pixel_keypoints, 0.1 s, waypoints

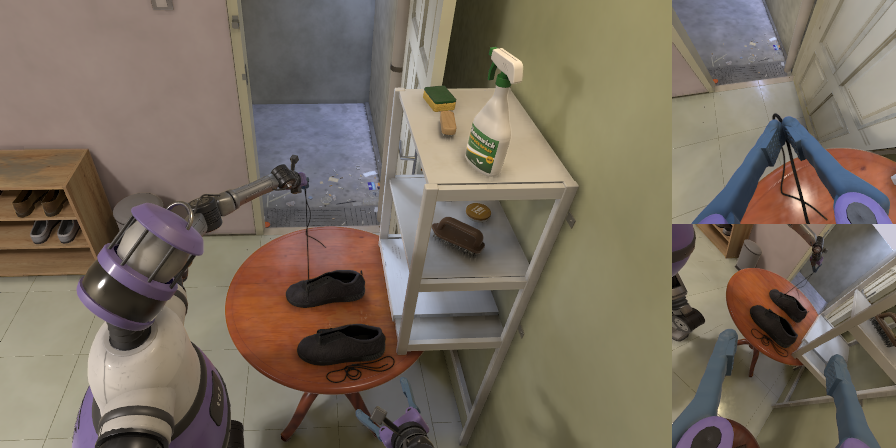R 102 376 1033, -29 -25 93, 82 -56 10, 100. L -123 -152 1888, 29 5 95, 94 -22 -28, 0. Camera 1322, 2 -75 -66

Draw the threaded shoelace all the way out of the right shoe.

R570816500 L456422490470430491465432491
